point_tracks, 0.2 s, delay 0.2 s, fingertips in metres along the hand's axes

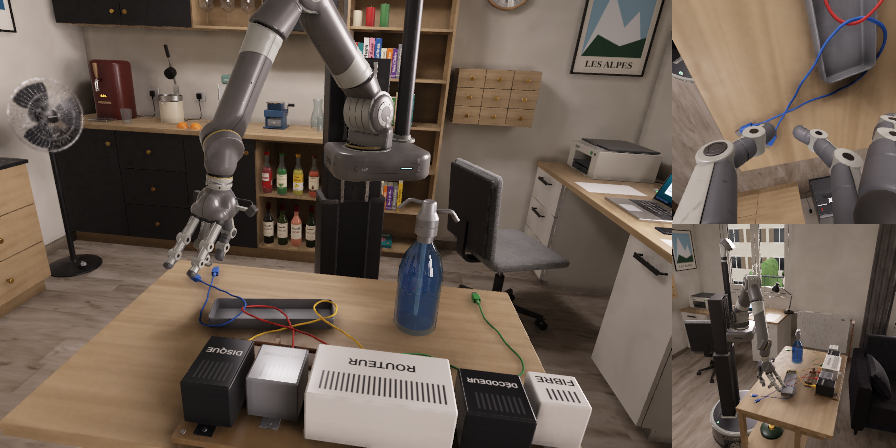R -302 77 1041, -15 94 30, -34 24 -91, 23, tips 0 -24 176, 30 122 159, 0 22 178, -30 125 157. Base. Camera 1354, 4 -93 -36
0: (216.3, 208.1, 1.004)
1: (218.1, 251.7, 1.060)
2: (207.6, 257.0, 1.021)
3 thumb: (0.000, -0.024, 0.176)
4 index: (0.030, 0.122, 0.159)
5 middle: (0.000, 0.022, 0.178)
6 ring: (-0.030, 0.125, 0.157)
base: (0.000, 0.000, 0.000)

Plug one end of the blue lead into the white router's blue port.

0: (191.8, 212.9, 1.030)
1: (201.1, 253.4, 1.094)
2: (189.0, 259.8, 1.059)
3 thumb: (0.000, -0.023, 0.175)
4 index: (0.030, 0.125, 0.156)
6 ring: (-0.030, 0.124, 0.157)
